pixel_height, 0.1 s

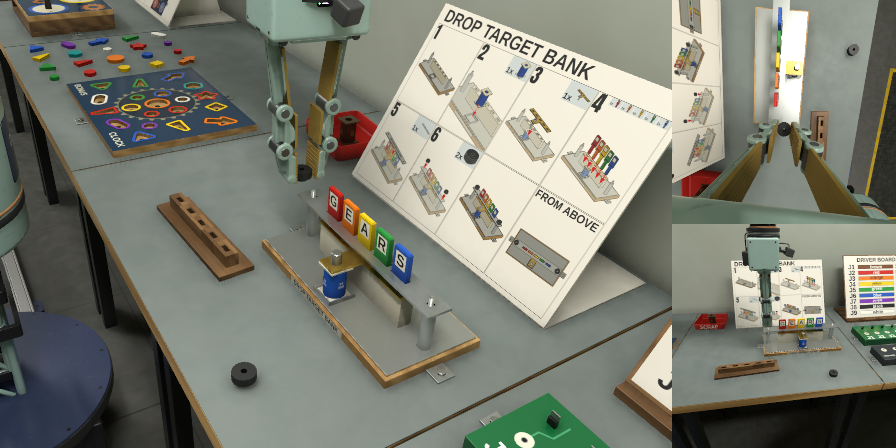R -22 374 730, -1 100 -1, -89 -1 -45, 24. Base. Camera 506, 3 54 84, 100 -6 0

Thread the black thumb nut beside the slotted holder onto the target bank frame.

R314162123501494499476 B500500500
